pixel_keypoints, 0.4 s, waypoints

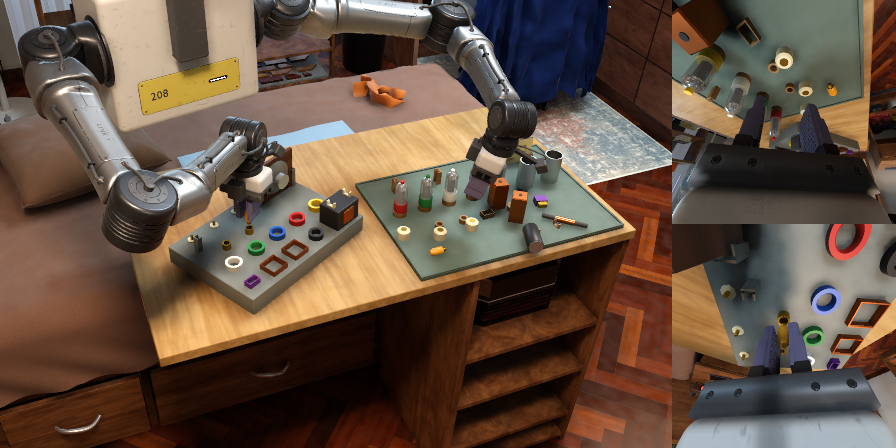R -179 -28 1548, -2 78 62, 91 27 -31, 14. L 294 -83 1586, -27 69 67, -34 58 -74, 44. Base. Camera 1829, 1 -78 -62

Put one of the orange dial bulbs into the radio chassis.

R408405500408476498416481501 L693371538684454532685429532
